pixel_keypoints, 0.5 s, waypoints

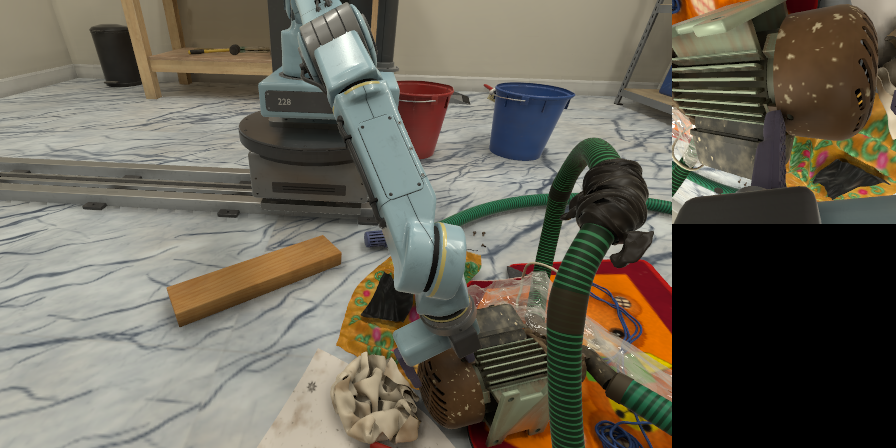R 182 186 503, 40 76 51, -89 45 3, 72. Camera 547, 2 -85 -53

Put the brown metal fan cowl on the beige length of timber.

R613608488661670493602712490
